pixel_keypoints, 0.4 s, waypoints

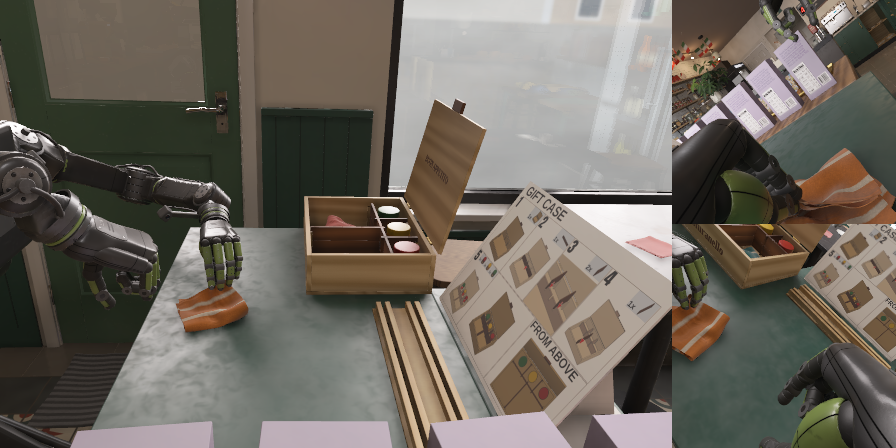R -283 98 685, -13 84 52, 87 -16 47, 19, tips 15 23 124, 15 71 126, 6 44 74, -10 41 66, -22 39 59. L -239 117 990, 13 97 -18, -26 21 94, 0, tips 12 -40 125, 21 -46 124, 4 -49 126, -13 -48 121, -28 -49 109. Base. Camera 1347, 4 -92 -38

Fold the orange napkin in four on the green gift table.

R285495500276610499310600502t500499500i500500500m500500500r500500500l501500500 Lt505477492i499507496m501507496r500500500l500500500 B500500500
